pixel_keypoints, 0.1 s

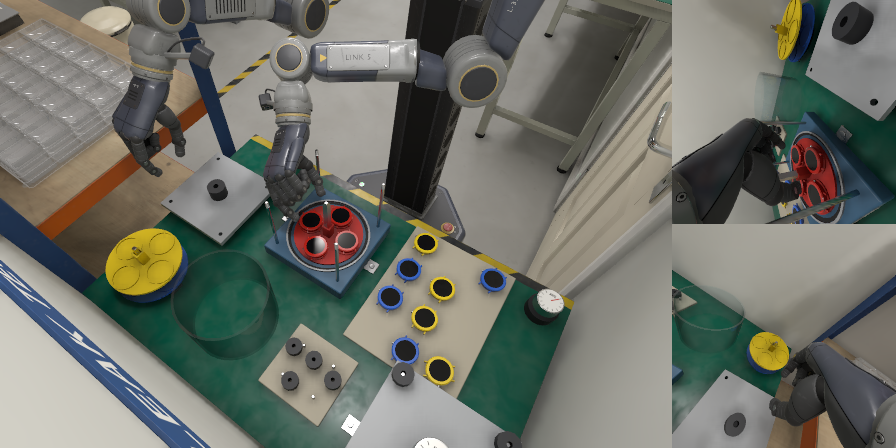R -288 -109 695, 9 58 81, -56 70 -44, 22, tips 15 21 124, 15 72 126, 7 44 74, -10 40 66, -21 39 59. L -54 -39 735, 49 75 44, 64 -65 41, 36, tips 15 -12 125, 15 -81 126, 6 -44 74, -10 -41 66, -21 -39 59. Base. Camera 691, -2 -54 -84

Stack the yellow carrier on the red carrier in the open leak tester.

R293326495339398498318425494t500500500i501500499m500500500r500500500l500500500 L428353440478427445456457443t500500500i500500500m500500499l500500500 B500500500
